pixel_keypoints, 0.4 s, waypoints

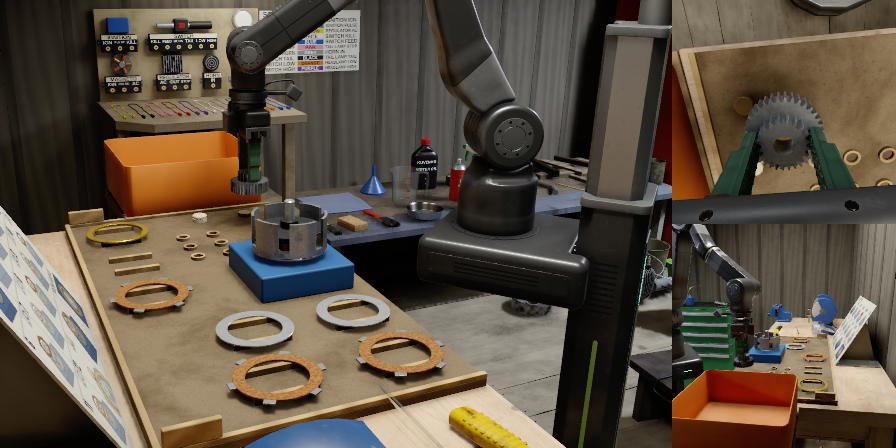R -162 -98 1408, -2 95 32, 42 30 -85, 42. Base. Camera 1357, 2 -95 -32

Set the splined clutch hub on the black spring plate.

R431297388426399391437410391 B500500500
